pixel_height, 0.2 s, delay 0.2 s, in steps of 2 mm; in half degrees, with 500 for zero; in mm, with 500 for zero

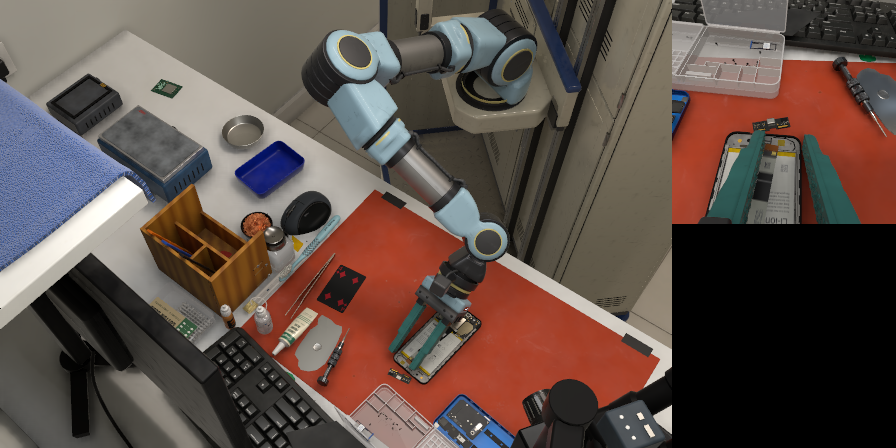R 68 1112 520, -54 65 -54, -71 0 71, 36. Camera 1892, -4 81 58, 100 5 0

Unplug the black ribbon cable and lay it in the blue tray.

R405352392500500500504
